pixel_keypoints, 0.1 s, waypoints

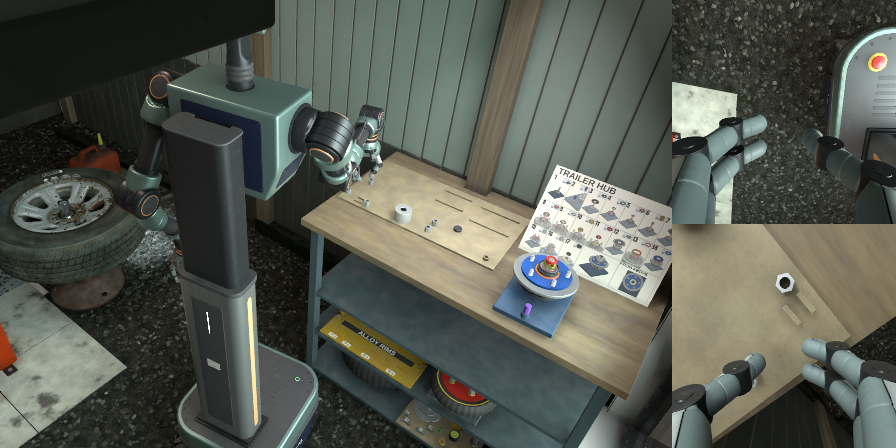R 105 -177 1999, -6 78 62, -97 11 -24, 30, tips 0 -24 145, 12 23 147, -12 23 146. L -551 206 2011, -17 75 64, 84 45 -30, 30, tips 0 24 145, 12 -23 147, -12 -23 147. Base. Camera 2028, 6 -78 -62

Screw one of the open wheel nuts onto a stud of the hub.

R532384500536425501521428499t500500500i500501500m500500500 L350548500356589499344576501t500500500i500500500m500500500 B469520540
